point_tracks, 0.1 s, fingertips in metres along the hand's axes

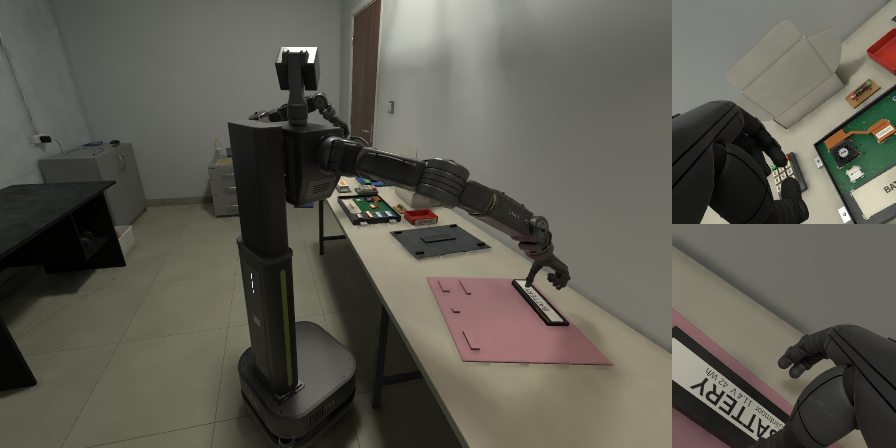R 584 170 861, -2 91 41, 100 3 -2, 68, tips 12 -1 105, 20 79 105, 6 79 105, -8 34 55, -18 32 50. L 22 -408 1480, -2 91 41, -96 10 -27, 5, tips 15 -27 91, 15 -52 92, 5 -36 62, -8 -33 55, -17 -33 50. Base. Camera 572, 1 -91 -41
0: (555.5, 245.7, 0.812)
1: (526.5, 282.8, 0.862)
2: (557.9, 283.8, 0.860)
3 thumb: (0.012, -0.001, 0.105)
4 index: (0.020, 0.079, 0.105)
5 middle: (0.006, 0.079, 0.105)
6 ring: (-0.008, 0.034, 0.055)
7 little: (-0.018, 0.032, 0.050)
10: (340.0, 112.5, 1.431)
11: (337.0, 138.8, 1.477)
12: (341.9, 138.7, 1.483)
13 thumb: (0.015, -0.027, 0.091)
14 index: (0.015, -0.052, 0.092)
15 middle: (0.005, -0.036, 0.062)
16 ring: (-0.008, -0.033, 0.055)
17 little: (-0.017, -0.033, 0.050)
base: (0.000, 0.000, 0.000)

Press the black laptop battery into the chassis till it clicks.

0: (555.4, 245.6, 0.812)
1: (526.4, 282.7, 0.862)
2: (557.8, 283.7, 0.860)
10: (340.0, 112.5, 1.431)
11: (337.0, 138.9, 1.477)
12: (341.9, 138.7, 1.483)
14 index: (0.015, -0.051, 0.092)
